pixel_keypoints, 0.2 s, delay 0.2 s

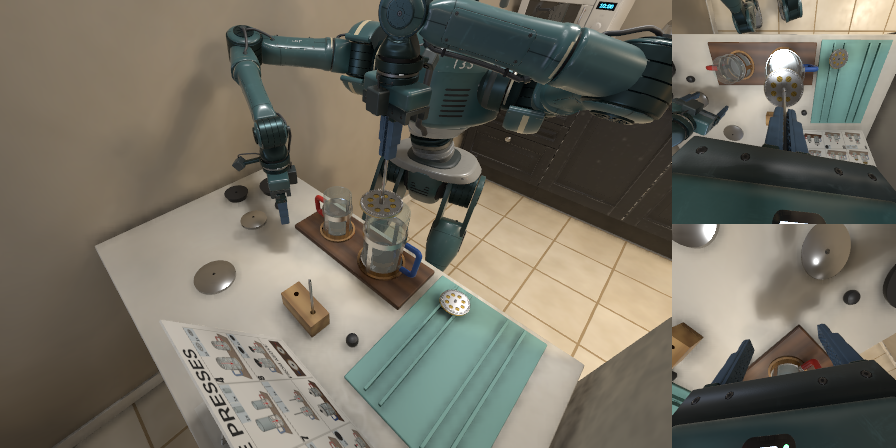R -139 -44 798, 1 73 68, -23 -66 71, 90. L 93 -132 544, 0 73 68, 51 58 -63, 5. Base. Camera 1424, 0 -73 -68

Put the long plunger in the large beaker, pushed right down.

R440415499 L556292520552399522545391515 B500500500
